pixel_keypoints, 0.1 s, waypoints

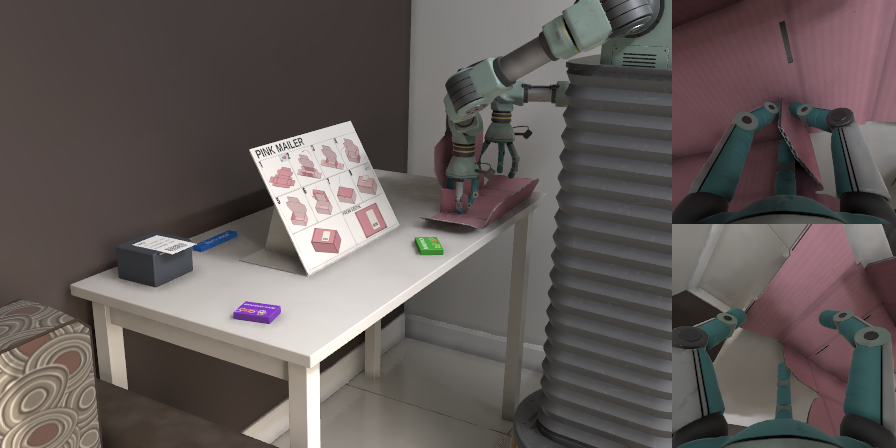R 492 -161 2376, -3 97 22, -34 20 -92, 90, tips 0 -55 147, 45 26 147, -45 26 147. L 341 -43 2133, -1 95 31, -29 29 -91, 1, tips 0 15 145, 5 2 145, -5 2 145. Base. Camera 1373, 0 -95 -30

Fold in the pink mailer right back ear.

R670369464670428455666432480t500528495i465479489m536480489 L624420502622486499623481503t500485493i478508486m522508486 B500500500
